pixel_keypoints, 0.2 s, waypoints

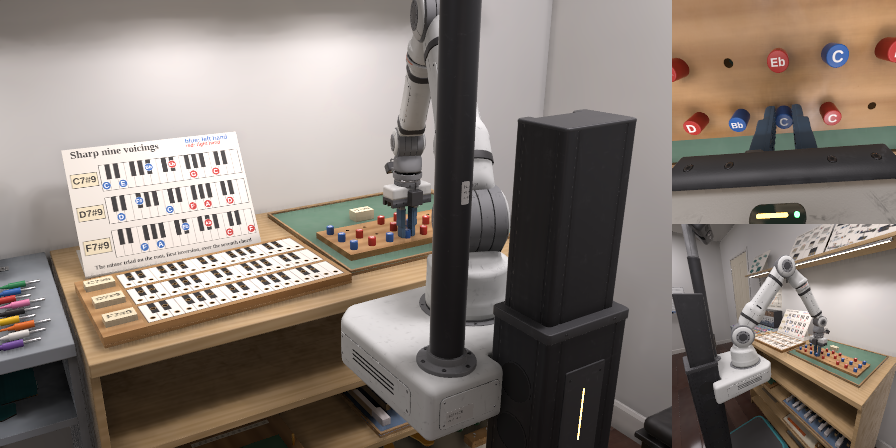R 174 19 1606, 2 95 32, 88 -16 44, 17. Base. Camera 586, -2 -94 -33

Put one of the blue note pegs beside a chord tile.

R570428494566499498572497493 B500500500
